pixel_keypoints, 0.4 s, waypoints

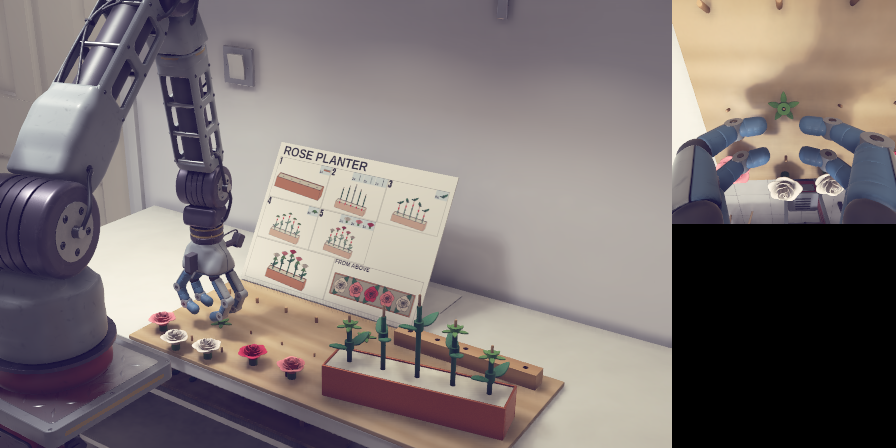R -230 166 1652, 0 93 36, 81 21 -54, 31, tips 19 -24 131, 18 23 130, -18 24 131, -18 -23 131. Base. Camera 802, 0 -93 -37

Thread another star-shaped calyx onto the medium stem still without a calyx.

R373567508367648509389661507t500500500i500500500m500500500r500500500 B500500500
